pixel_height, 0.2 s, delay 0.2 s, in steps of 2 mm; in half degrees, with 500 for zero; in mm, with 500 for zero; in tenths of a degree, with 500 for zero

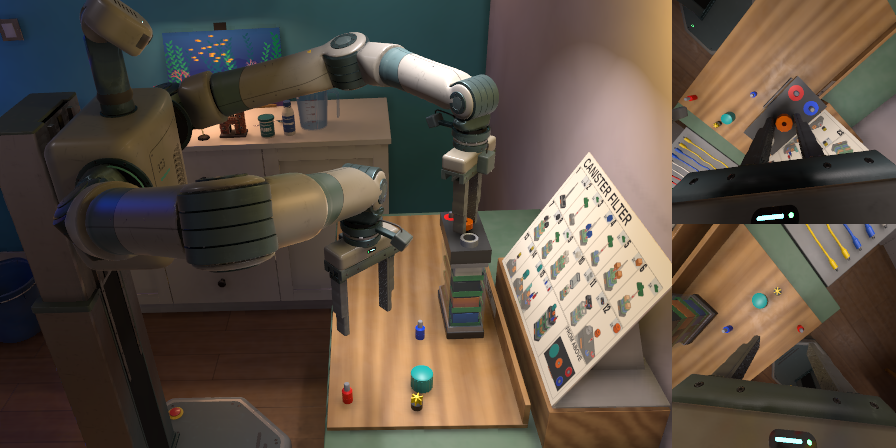R 12 729 880, 0 100 0, -78 0 -62, 88. L 222 664 1075, 0 100 0, 61 0 79, 37. Base. Camera 1720, -3 52 85, 100 5 0

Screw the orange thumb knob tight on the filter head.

R364314495 L464221528500387500500 B500500500
